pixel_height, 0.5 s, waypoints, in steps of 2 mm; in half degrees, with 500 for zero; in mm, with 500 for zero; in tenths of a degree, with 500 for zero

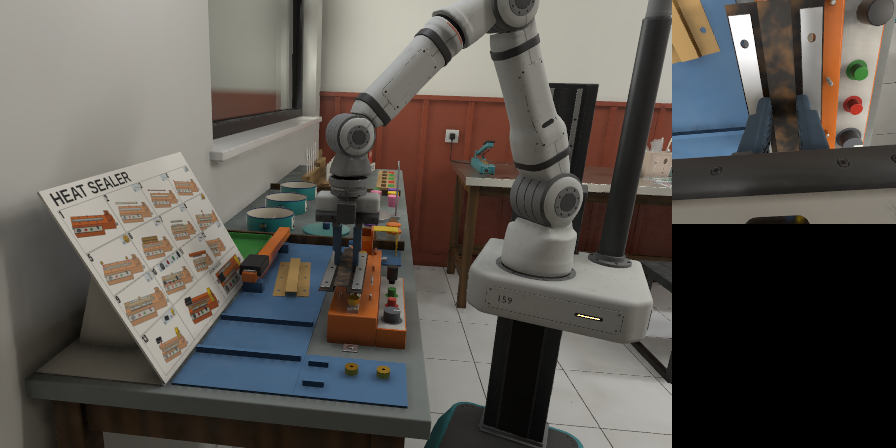R 30 297 829, 1 100 0, 99 -1 -11, 22. Base. Camera 1201, 1 27 96, 100 -3 0

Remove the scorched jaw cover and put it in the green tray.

R310272447499500498478 B500500500
